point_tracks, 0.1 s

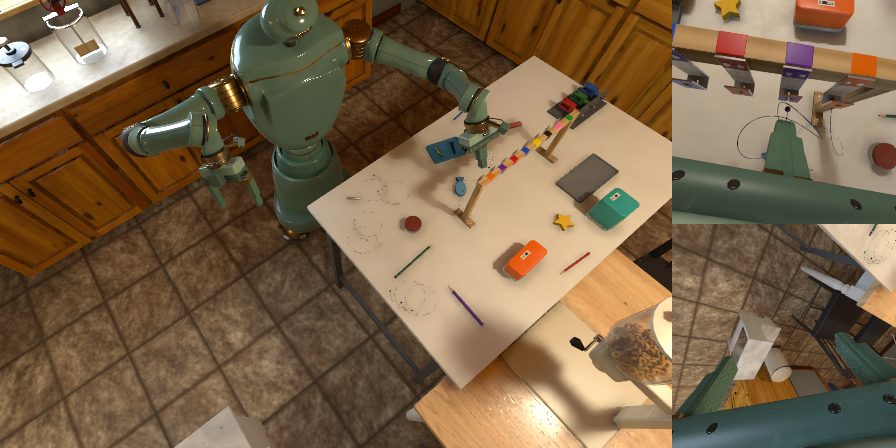R -255 -58 1004, 28 78 56, 91 -3 -42, 110. L 455 -188 1176, 34 75 57, -84 51 -18, 0. Base. Camera 1153, -6 -47 -88
0: (218.1, 161.7, 0.937)
1: (219.6, 202.4, 1.031)
2: (259.0, 199.7, 0.977)
10: (476.7, 127.8, 1.107)
11: (479.1, 163.8, 1.174)
12: (484.0, 160.7, 1.178)
base: (0.000, 0.000, 0.000)

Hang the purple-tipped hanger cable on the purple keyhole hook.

0: (218.1, 161.8, 0.937)
1: (219.6, 202.4, 1.031)
2: (259.0, 199.7, 0.977)
10: (477.1, 128.2, 1.106)
11: (479.3, 164.4, 1.173)
12: (484.6, 161.0, 1.177)
